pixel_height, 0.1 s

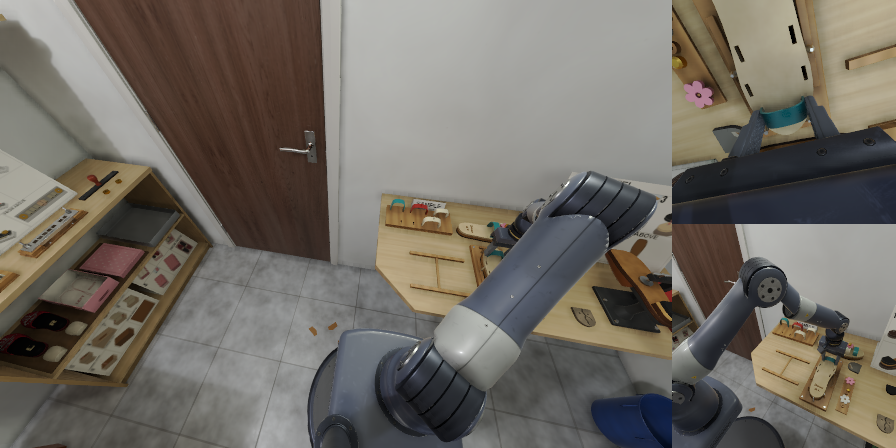R 576 701 406, 0 100 0, -98 0 19, 52. Base. Camera 759, 0 79 61, 100 0 0

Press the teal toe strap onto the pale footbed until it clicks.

R496252061500500500490 B500500500
